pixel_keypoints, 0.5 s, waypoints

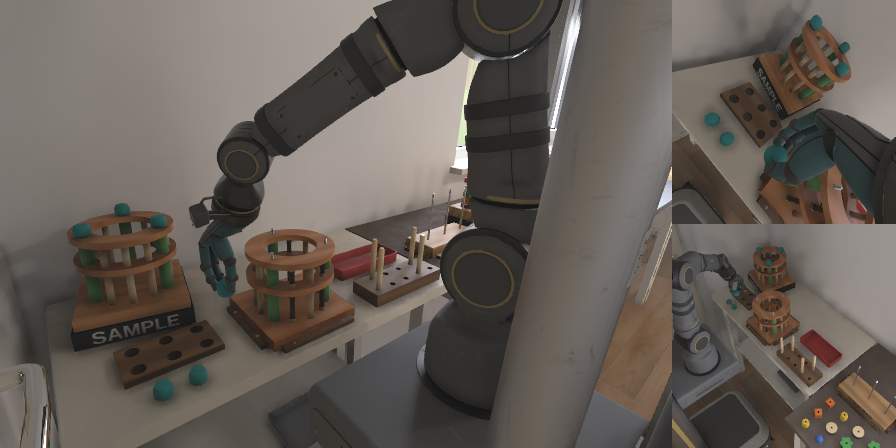R -171 91 566, 13 97 20, -73 -4 69, 21, tips 14 21 104, 20 55 105, 5 56 105. Base. Camera 442, 3 -94 -34

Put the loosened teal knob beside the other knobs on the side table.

R385577581395687576392677564t499505499i500498499m500497499 B500500500
